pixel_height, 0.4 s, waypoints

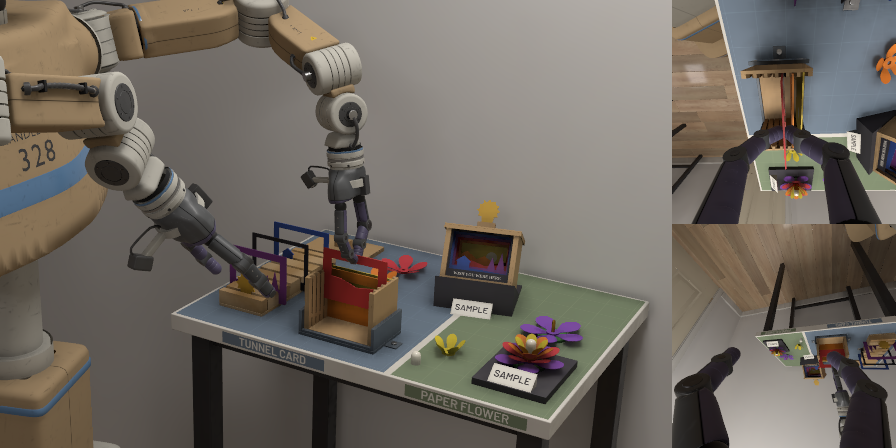R -110 541 1306, 54 77 34, -62 9 78, 102, tips 0 -60 146, 0 59 147. L 48 666 1712, 12 99 -9, 50 2 86, 0, tips 0 7 146, 0 -6 146. Base. Camera 807, 1 34 94, 100 -3 0

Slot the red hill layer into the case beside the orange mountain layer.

R237275266500500500501t500500500i500500500 L353269113500500500501t500490495i500515493 B500500500
